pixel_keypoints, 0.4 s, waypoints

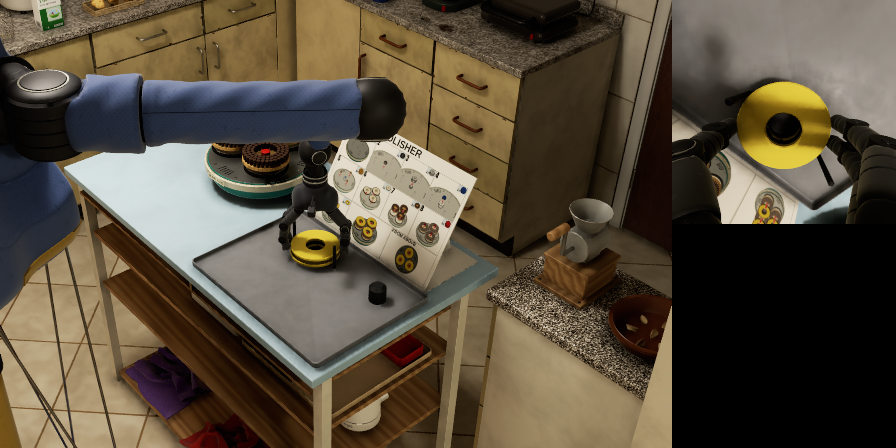R -51 45 2254, -1 81 58, -99 -10 12, 119, tips 0 -72 177, 15 70 178, -15 70 178. Base. Camera 1393, 1 -81 -58

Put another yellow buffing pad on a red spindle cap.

R479466500503529500455521499t500509501i500492501m500493501 B500500501
